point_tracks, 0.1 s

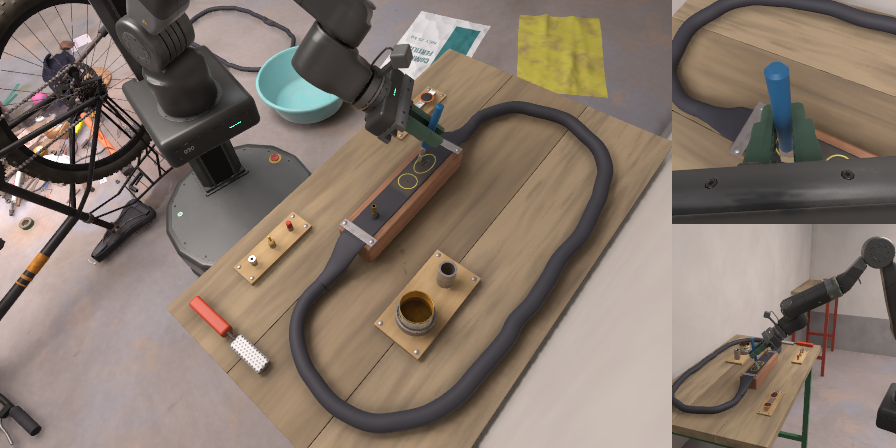R 165 -149 711, 82 42 38, -21 85 -49, 12. Camera 1462, -11 -52 -84
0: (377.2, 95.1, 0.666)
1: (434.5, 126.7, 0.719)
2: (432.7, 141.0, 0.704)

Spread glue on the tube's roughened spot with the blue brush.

0: (361.7, 109.8, 0.654)
1: (421.2, 143.0, 0.704)
2: (419.9, 152.3, 0.694)
